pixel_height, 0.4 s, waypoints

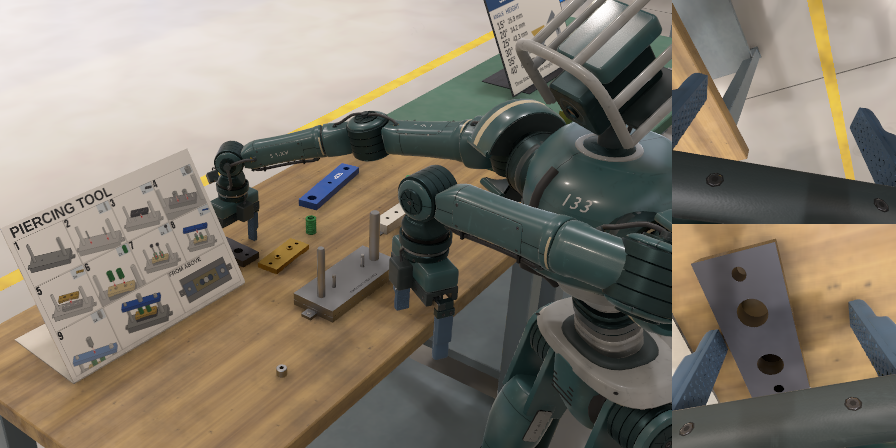R -220 1036 1670, -1 100 0, 64 1 77, 94. L 117 753 1000, 0 100 0, 37 0 -93, 110. Base. Camera 1052, 0 51 86, 100 0 0

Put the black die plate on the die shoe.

R235243016500500500447 L419324299
